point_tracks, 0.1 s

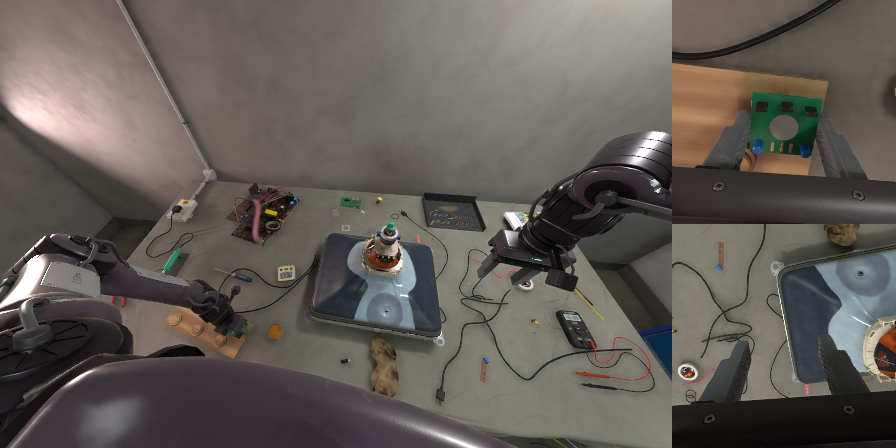R 354 111 485, 0 64 77, -97 -19 16, 58. L -362 381 821, 0 64 77, 95 25 -20, 55. Base. Head 15 50. Camera 916, 0 -64 -77
0: (536.7, 242.7, 0.393)
1: (518.1, 278.6, 0.479)
2: (479.2, 270.4, 0.492)
10: (223.9, 316.5, 0.729)
11: (245.1, 330.4, 0.814)
12: (227.6, 323.4, 0.829)
base: (0.000, 0.000, 0.000)
head: (0.262, 0.873)

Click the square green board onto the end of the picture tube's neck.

0: (536.7, 242.7, 0.393)
1: (518.1, 278.5, 0.479)
2: (479.2, 270.4, 0.492)
10: (221.8, 314.6, 0.714)
11: (239.4, 327.3, 0.802)
12: (230.0, 323.5, 0.810)
